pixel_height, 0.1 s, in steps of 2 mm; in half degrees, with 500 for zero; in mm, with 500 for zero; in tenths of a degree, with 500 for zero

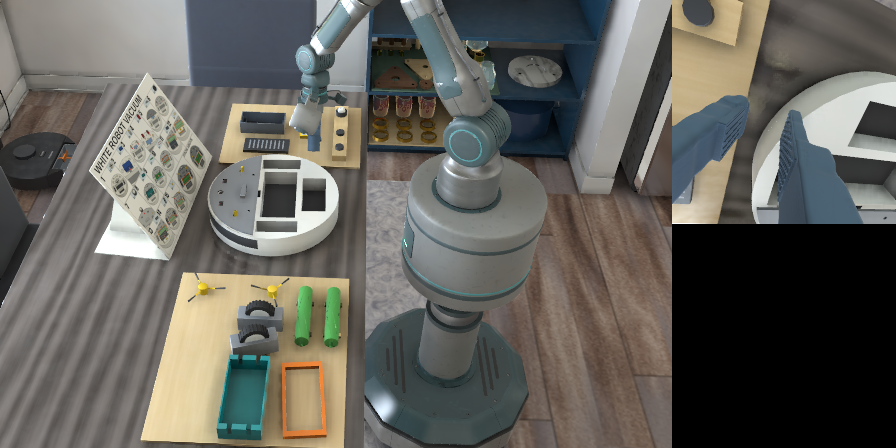R -38 1246 1683, -1 98 -18, -3 -18 -98, 32. Base. Camera 2103, 1 67 74, 100 -2 0

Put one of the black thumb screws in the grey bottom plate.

R329139422499501498500
